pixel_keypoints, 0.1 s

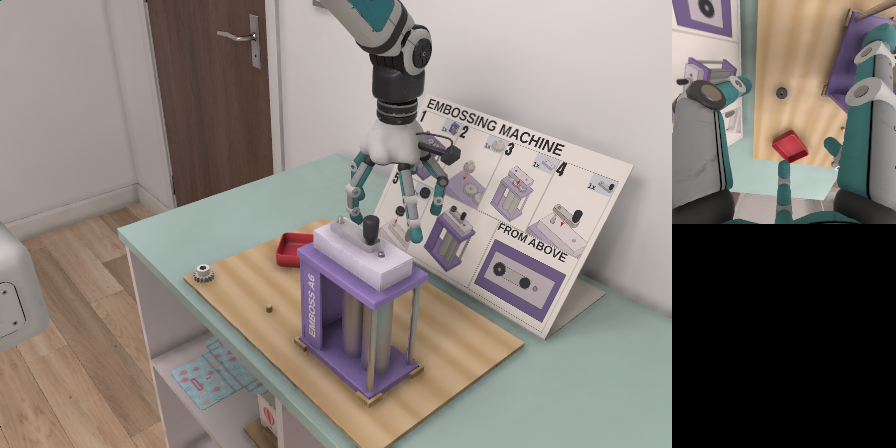R 90 -30 966, 0 85 52, -100 -5 7, 116, tips 0 -69 147, 110 -36 132, 37 52 147, -38 52 147, -111 -36 131. Base. Camera 653, 1 -86 -52

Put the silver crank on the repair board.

R559323464592437463517429469t500507500i502499498m493491500r507491500l498499499
